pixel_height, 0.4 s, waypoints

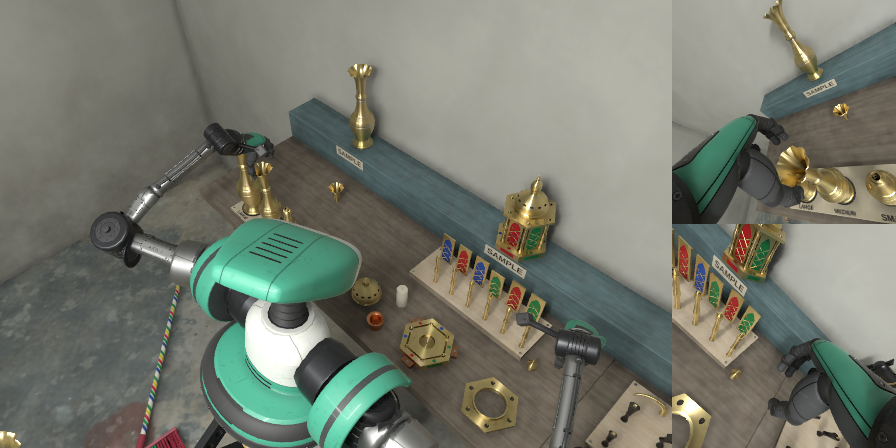R 420 1035 565, 0 100 0, 61 0 79, 39, tips 15 20 125, 24 74 126, 6 74 125, -10 40 66, -21 39 60. L -273 949 1138, 2 99 12, -41 12 -90, 69, tips 15 -5 124, 24 -88 125, 7 -90 125, -10 -40 66, -22 -39 59. Base. Camera 1208, -5 73 69, 100 7 0

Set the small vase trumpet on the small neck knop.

R563353172500500500499t500499500i500500500m500500500r500500499l500500500 L264151296499493500493t500497501i500502500m500504500r501500500l501500500 B500500500
